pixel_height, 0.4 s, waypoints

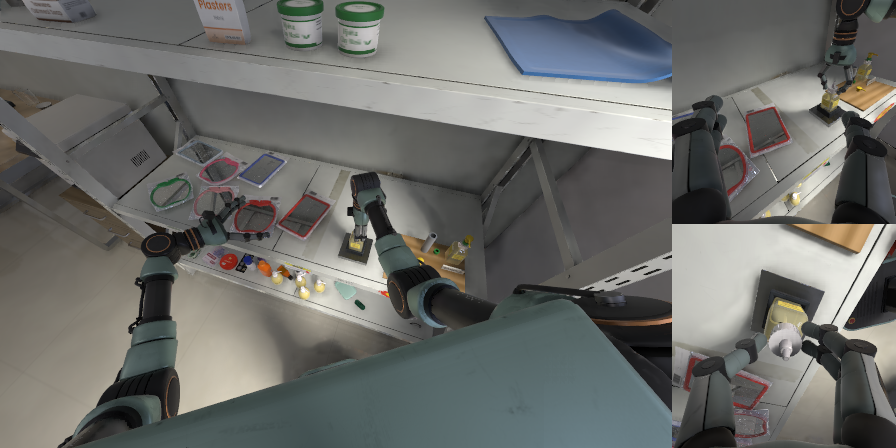R 83 698 473, 0 100 0, 4 0 -100, 38, tips 0 -28 146, 12 27 147, -12 27 147. L -255 552 423, 74 25 63, 61 14 -78, 126, tips 0 75 145, 12 -74 147, -12 -74 147. Base. Camera 833, 0 81 59, 100 0 0

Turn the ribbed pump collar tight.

R357230135500494500495t500505500i500496500m500496500 L251217281500500500500 B500500500
